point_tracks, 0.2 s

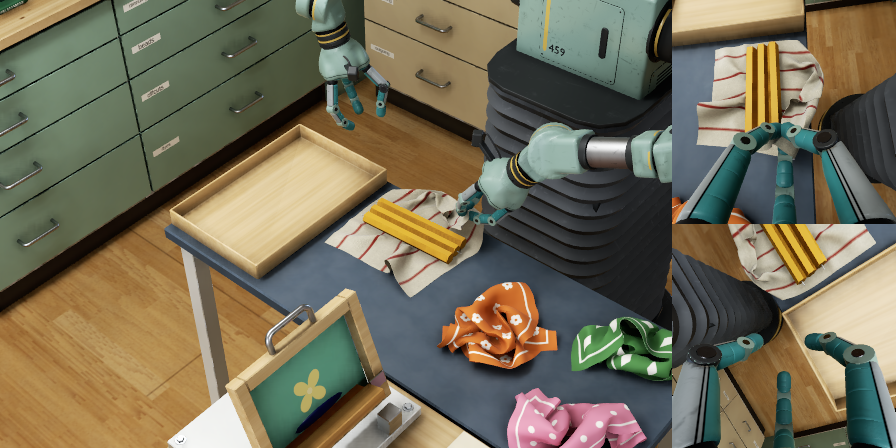R 49 -208 2018, 33 82 47, -90 13 41, 54, tips 0 -35 146, 30 18 147, -30 17 147. L 232 -28 1899, -49 38 79, 31 -77 56, 0, tips 0 3 146, 3 -6 148, -9 -4 146. Base. Camera 1324, -5 -75 -66
0: (340.2, 55.4, 1.961)
1: (379.5, 108.9, 2.003)
2: (343.5, 115.7, 2.033)
3: (0.000, -0.035, 0.146)
4: (0.030, 0.018, 0.147)
5: (-0.030, 0.017, 0.147)
10: (508.0, 179.4, 1.804)
11: (467.8, 202.9, 1.904)
12: (465.0, 211.5, 1.893)
13: (0.000, 0.003, 0.146)
14: (0.003, -0.006, 0.148)
15: (-0.009, -0.004, 0.146)
base: (0.000, 0.000, 0.000)

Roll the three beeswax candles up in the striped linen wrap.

0: (340.1, 55.4, 1.961)
1: (379.5, 108.8, 2.003)
2: (343.4, 115.7, 2.033)
4: (0.031, 0.018, 0.146)
5: (-0.031, 0.017, 0.147)
10: (515.2, 173.1, 1.806)
11: (476.7, 187.4, 1.918)
12: (467.3, 216.1, 1.878)
13: (0.000, -0.027, 0.122)
14: (-0.034, 0.020, 0.106)
15: (0.027, 0.016, 0.111)
